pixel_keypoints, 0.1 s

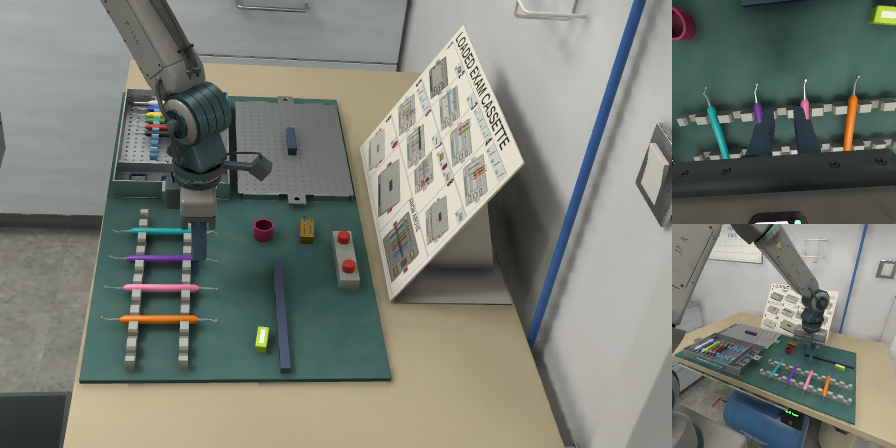R -199 32 1354, -8 79 61, 11 62 -78, 20. Base. Camera 949, 10 -79 -61

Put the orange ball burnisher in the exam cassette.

R364465470364553472363580472 B500500500
